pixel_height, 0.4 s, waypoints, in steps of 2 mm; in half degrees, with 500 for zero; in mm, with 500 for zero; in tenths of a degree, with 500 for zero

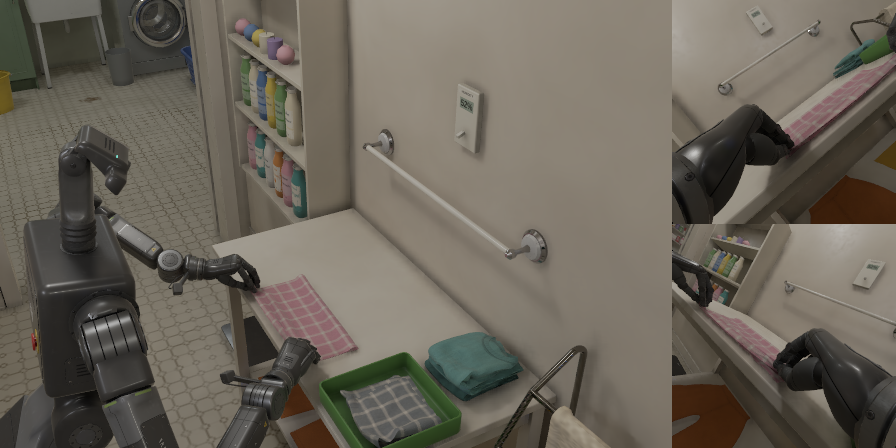R -111 1080 1241, 19 71 68, 35 -70 63, 0, tips 17 51 120, 25 54 125, 4 53 126, -13 48 122, -27 50 110. L -248 1081 1521, 68 73 1, -73 68 -5, 0, tips 10 -45 124, 22 -48 125, 1 -53 128, -13 -46 122, -27 -49 109. Base. Camera 1841, -1 50 86, 100 2 0

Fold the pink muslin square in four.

R299353383500500501511t497481504i497509500m499509500r500511500l500513500 L253286382501499500504t505511501i500489501m502493499r501490499l499487501 B500500500
